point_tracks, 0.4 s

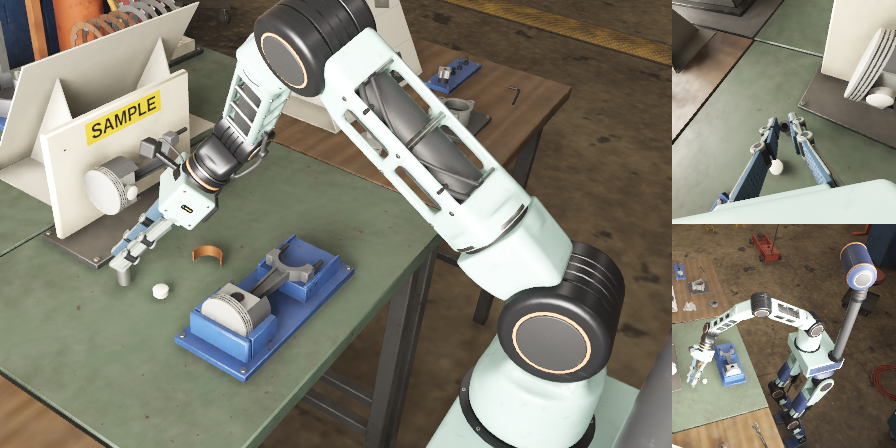R -327 46 1124, -70 63 33, -16 -59 79, 19. Base. Camera 788, 9 -80 -59
0: (172.7, 203.1, 1.084)
1: (123.0, 260.5, 1.109)
2: (124.8, 244.8, 1.140)
base: (0.000, 0.000, 0.000)

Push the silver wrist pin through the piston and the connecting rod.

0: (175.7, 189.9, 1.071)
1: (126.0, 245.6, 1.101)
2: (126.5, 237.4, 1.117)
